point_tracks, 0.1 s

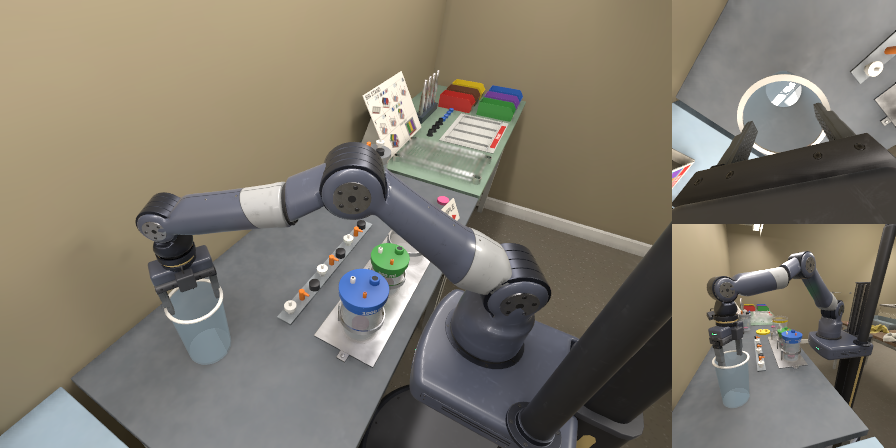R -303 162 762, -2 77 63, 87 -30 39, 84. Base. Camera 1636, 2 -78 -63
0: (178.3, 258.8, 0.686)
1: (167.3, 308.2, 0.741)
2: (217.4, 289.7, 0.782)
base: (0.000, 0.000, 0.000)

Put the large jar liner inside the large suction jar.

0: (180.8, 252.6, 0.681)
1: (169.0, 303.0, 0.736)
2: (220.1, 284.3, 0.777)
